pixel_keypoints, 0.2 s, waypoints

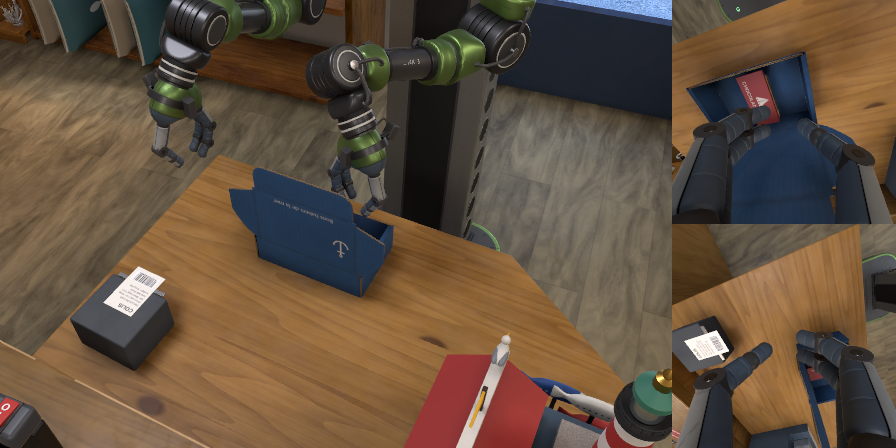R -256 -122 1203, 2 68 73, 67 -56 49, 26, tips 0 -22 145, 12 21 146, -12 21 146. L 36 -39 1197, -5 70 71, 67 55 -50, 29, tips 0 23 145, 12 -23 147, -12 -22 147. Base. Camera 1014, -2 -68 -73

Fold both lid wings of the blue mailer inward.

R340309499348398504358388495t500517493i500486495m500486495 L549369463547466464535441467t500499500i500501500m500503499 B500500500
